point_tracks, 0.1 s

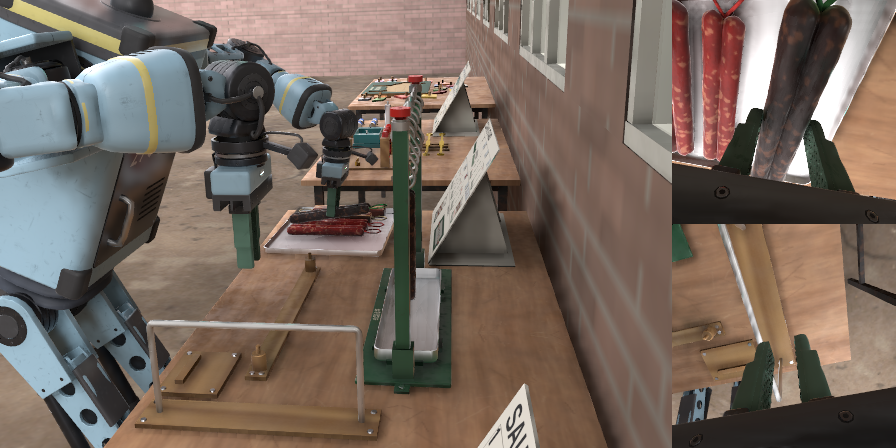R -111 39 938, 4 96 29, -15 29 -94, 20. L -7 -37 1794, -7 95 32, -19 30 -93, 38. Base. Camera 576, -4 -96 -29
0: (240.8, 161.5, 0.903)
1: (251.8, 248.7, 0.957)
2: (243.6, 259.0, 0.919)
10: (335.4, 160.1, 1.756)
11: (329.7, 211.3, 1.767)
12: (334.3, 204.6, 1.821)
base: (0.000, 0.000, 0.000)

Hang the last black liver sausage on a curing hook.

0: (240.8, 161.5, 0.904)
1: (251.8, 248.6, 0.957)
2: (243.6, 259.0, 0.919)
10: (334.8, 159.3, 1.754)
11: (330.0, 210.0, 1.770)
12: (333.8, 204.4, 1.815)
